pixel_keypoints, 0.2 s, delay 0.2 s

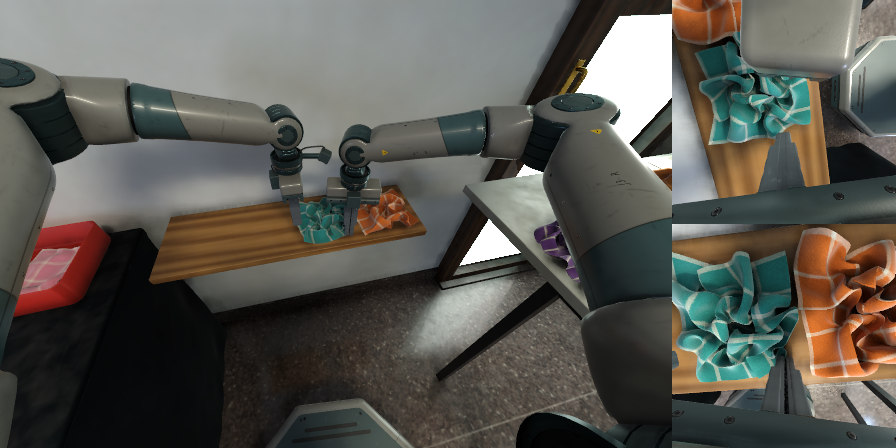R 37 17 692, -3 69 72, 100 3 1, 2. L -107 -11 664, 0 69 72, 21 71 -68, 0. Base. Head -6 46. Camera 524, 0 -69 -72

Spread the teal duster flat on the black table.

R515461505509509504514509504 L459451535465505527463495534 B500500500
